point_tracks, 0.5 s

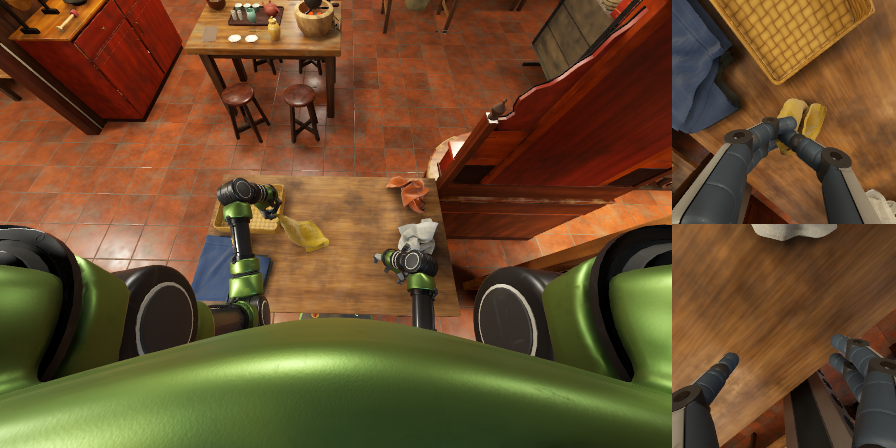R 204 180 876, 5 45 89, 76 56 -33, 100, tips 0 -59 145, 12 58 147, -12 58 147. L -242 -44 871, 0 41 91, 70 -65 30, 0, tips 0 0 143, 12 5 143, -12 -6 147. Base. Head 0 66. Camera 1811, 0 -41 -91
0: (392.6, 259.7, 0.769)
1: (374.6, 259.5, 0.896)
2: (400.5, 278.8, 0.857)
3: (0.000, -0.059, 0.145)
4: (0.012, 0.058, 0.147)
5: (-0.012, 0.058, 0.147)
10: (264.0, 195.7, 0.762)
11: (274.8, 210.1, 0.874)
12: (270.8, 213.4, 0.868)
13: (0.000, 0.000, 0.143)
14: (0.012, 0.005, 0.143)
15: (-0.012, -0.006, 0.147)
base: (0.000, 0.000, 0.000)
head: (0.000, 1.149)

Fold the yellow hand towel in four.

0: (392.6, 259.6, 0.769)
1: (374.6, 259.5, 0.896)
2: (400.4, 278.7, 0.857)
4: (0.012, 0.059, 0.147)
5: (-0.012, 0.059, 0.147)
10: (280.3, 186.1, 0.696)
11: (290.1, 203.3, 0.808)
12: (285.2, 206.2, 0.803)
13: (0.000, -0.029, 0.122)
14: (0.012, 0.022, 0.132)
15: (-0.012, 0.024, 0.130)
head: (0.002, 1.149)
